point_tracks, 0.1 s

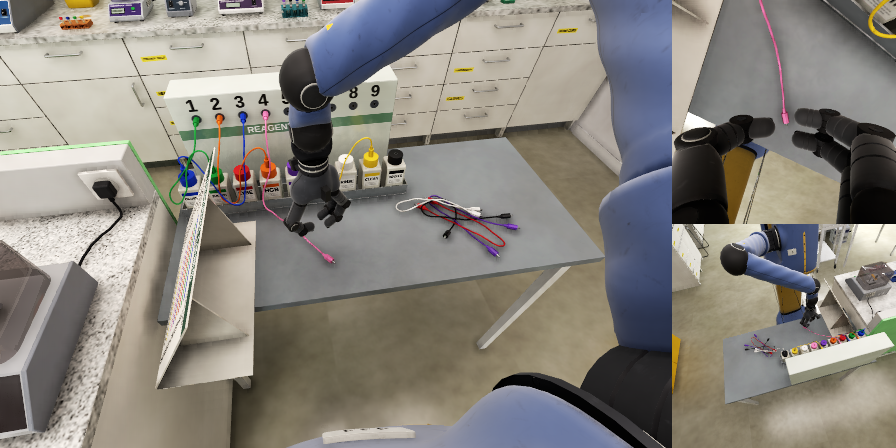R -44 3 771, 0 65 76, 81 -45 38, 21, tips 0 -22 159, 15 21 160, -15 21 160. Base. Camera 1506, 0 -64 -77
0: (314.2, 187.8, 0.680)
1: (309.7, 227.9, 0.764)
2: (323.7, 220.3, 0.779)
3: (0.000, -0.022, 0.159)
4: (0.015, 0.021, 0.160)
5: (-0.015, 0.021, 0.160)
base: (0.000, 0.000, 0.000)

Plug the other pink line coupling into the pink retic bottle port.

0: (318.4, 198.6, 0.684)
1: (314.8, 238.5, 0.766)
2: (326.1, 228.7, 0.785)
